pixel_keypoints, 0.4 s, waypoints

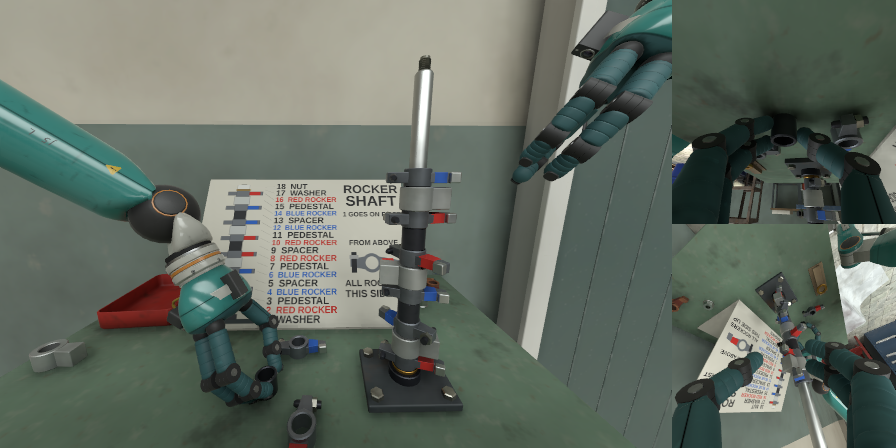R 205 -61 229, -56 78 27, -42 1 -91, 43, tips 0 -30 145, 12 29 146, -12 30 146. L -90 189 281, 51 86 2, 27 -17 95, 22, tips 0 21 145, 12 -19 147, -12 -18 147. Base. Head 0 11. Camera 263, 0 -98 -19

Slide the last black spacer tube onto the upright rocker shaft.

R808236499686419507712397489t500500500i500500500m500500500 L379601500433712472422736531t500488496i500507498m500509497 B500500500
